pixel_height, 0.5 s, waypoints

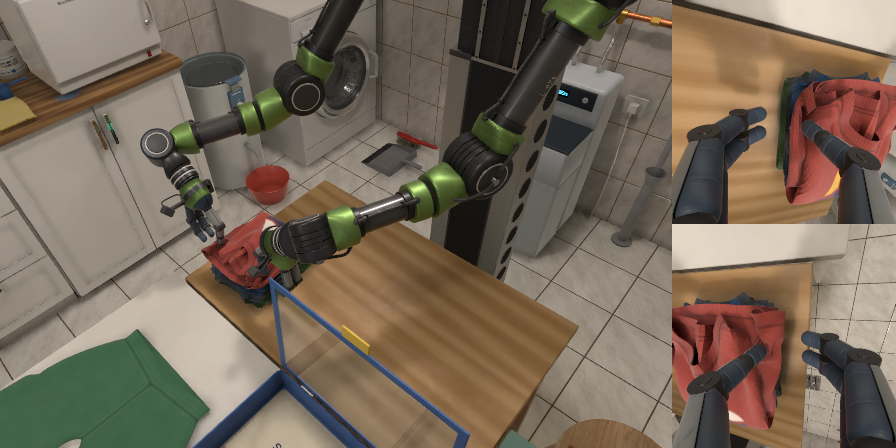R -340 826 818, 17 96 -21, -75 26 61, 38, tips 0 -28 146, 12 27 147, -12 27 147. L -179 826 681, -23 96 13, -73 -26 64, 38, tips 0 28 146, 12 -27 147, -12 -27 147. Base. Camera 909, -4 70 71, 100 5 0

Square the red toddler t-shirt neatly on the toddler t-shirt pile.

R212220124501500502499t500501500i500499500m500499500 L276264125499500499499t500500500i500501500m500500500 B500500500
